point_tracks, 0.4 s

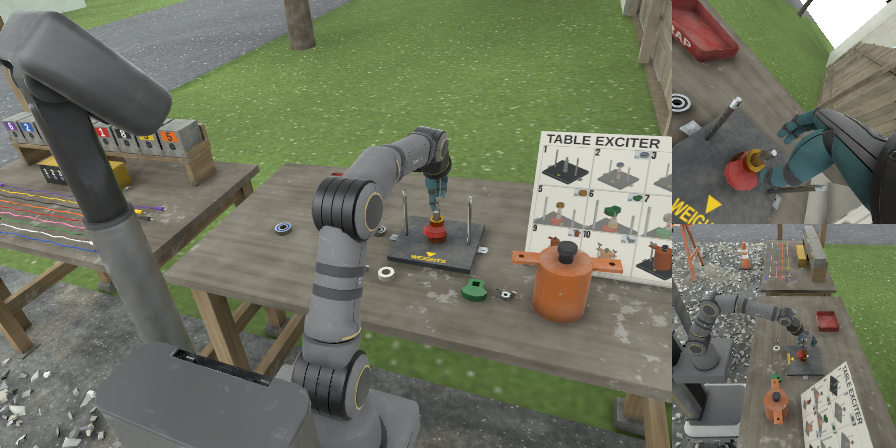R 238 -58 1099, 13 83 54, 41 -54 73, 47, tips 13 9 105, 20 69 105, 6 69 105. Base. Camera 1532, -13 -83 -54
0: (435.1, 151.7, 1.034)
1: (432.2, 205.5, 1.074)
2: (439.4, 191.2, 1.124)
3: (0.013, 0.009, 0.105)
4: (0.020, 0.069, 0.105)
5: (0.006, 0.069, 0.105)
base: (0.000, 0.000, 0.000)

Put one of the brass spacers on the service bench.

0: (435.0, 173.0, 1.064)
1: (432.2, 224.6, 1.104)
2: (439.2, 209.6, 1.154)
